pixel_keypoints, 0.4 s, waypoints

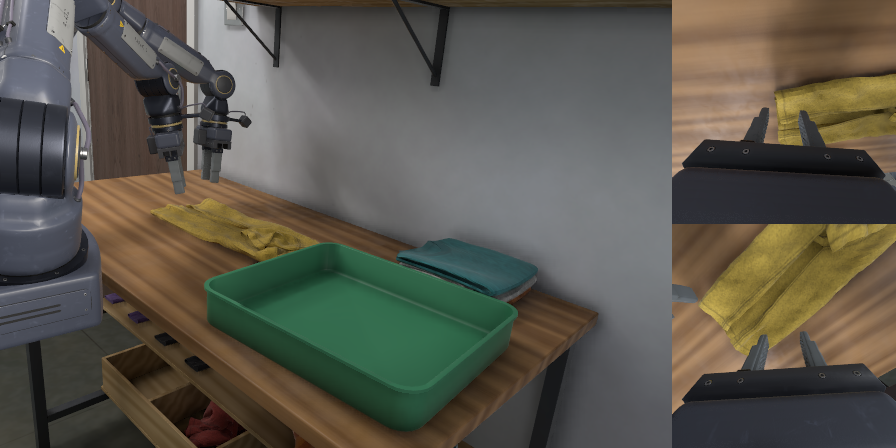R -342 -85 1160, 10 93 34, 22 32 -92, 45. L -313 -119 1320, -12 98 17, 60 21 -77, 42. Base. Camera 392, 8 -95 -30

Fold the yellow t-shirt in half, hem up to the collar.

R315366536324439532333447548 L377364503381439502366434502
